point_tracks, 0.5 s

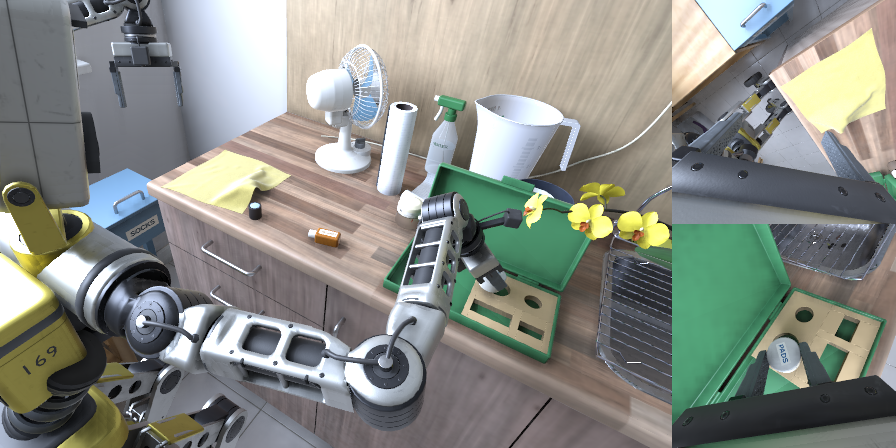R 299 95 744, 60 54 59, 18 63 -76, 43. L -418 -279 883, -1 91 41, 97 -10 24, 110. Base. Camera 573, 7 -78 -62
0: (466.0, 240.9, 0.673)
1: (483.8, 261.4, 0.768)
2: (499.7, 285.2, 0.720)
10: (140.6, 41.9, 0.834)
11: (181.3, 99.6, 0.898)
12: (119.5, 100.8, 0.868)
base: (0.000, 0.000, 0.000)

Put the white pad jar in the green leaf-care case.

0: (468.6, 241.2, 0.675)
1: (487.1, 263.2, 0.766)
2: (500.6, 283.2, 0.726)
10: (140.5, 41.9, 0.834)
11: (181.2, 99.6, 0.898)
12: (119.4, 100.8, 0.867)
